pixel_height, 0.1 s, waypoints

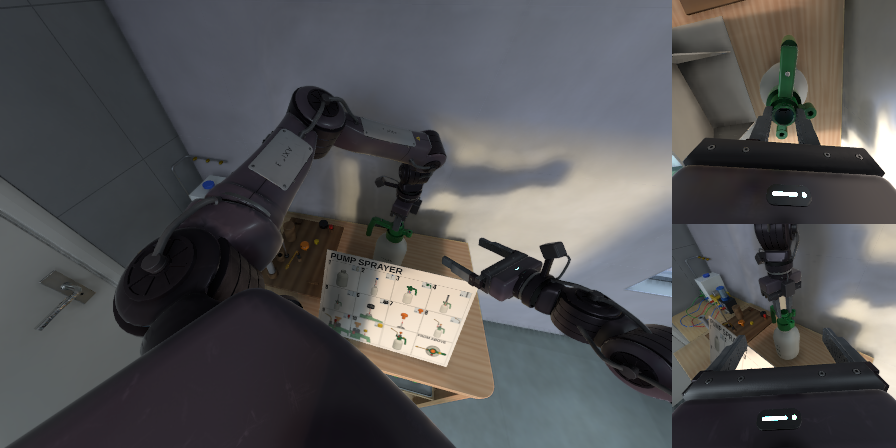R 307 439 302, -41 37 83, 90 0 44, 110. L 207 556 500, 0 100 1, 51 0 86, 33. Base. Head 48 48. Camera 808, 0 75 67, 100 0 0

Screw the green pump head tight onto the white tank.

R465251368500500502500 L397224244500558500494 B500500500 E499500
